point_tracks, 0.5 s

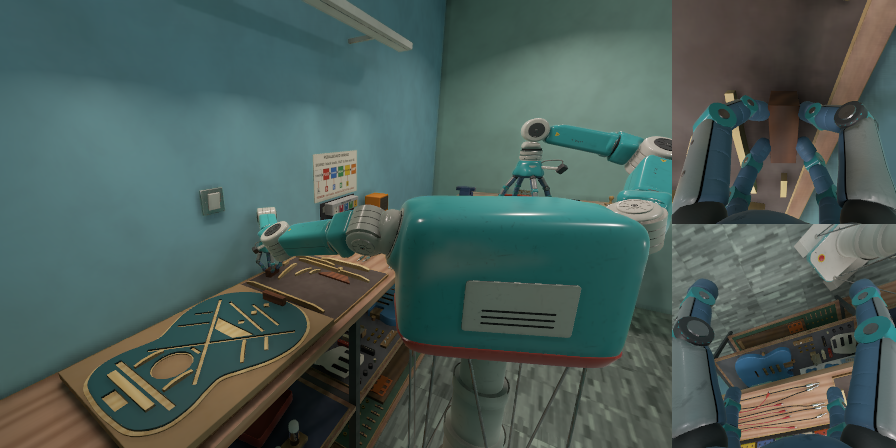R 595 -74 977, 1 96 28, -99 -3 14, 126, tips 0 -73 123, 72 0 123, 0 72 123, -72 0 123. L -262 176 1244, 2 96 27, -92 12 -36, 36, tips 0 24 123, 24 0 123, 0 -25 122, -24 0 123. Base. Camera 556, -2 -96 -28
0: (528.8, 161.1, 0.944)
1: (547.9, 200.0, 0.967)
2: (498.3, 199.3, 0.988)
3: (0.000, -0.073, 0.123)
4: (0.072, 0.000, 0.123)
5: (0.000, 0.072, 0.123)
6: (-0.072, 0.000, 0.123)
10: (267.7, 238.3, 1.211)
11: (263.0, 267.8, 1.234)
12: (276.9, 265.4, 1.254)
13: (0.000, 0.024, 0.123)
14: (0.024, 0.000, 0.123)
15: (0.000, -0.025, 0.122)
16: (-0.024, 0.000, 0.123)
base: (0.000, 0.000, 0.000)

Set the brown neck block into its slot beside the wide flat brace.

0: (528.9, 161.1, 0.944)
1: (547.9, 200.0, 0.967)
2: (498.3, 199.3, 0.987)
10: (262.6, 232.4, 1.169)
11: (259.8, 262.3, 1.198)
12: (270.5, 261.0, 1.208)
13: (0.000, 0.021, 0.122)
14: (0.018, 0.000, 0.121)
15: (0.000, -0.020, 0.121)
16: (-0.018, 0.000, 0.121)
base: (0.000, 0.000, -0.001)
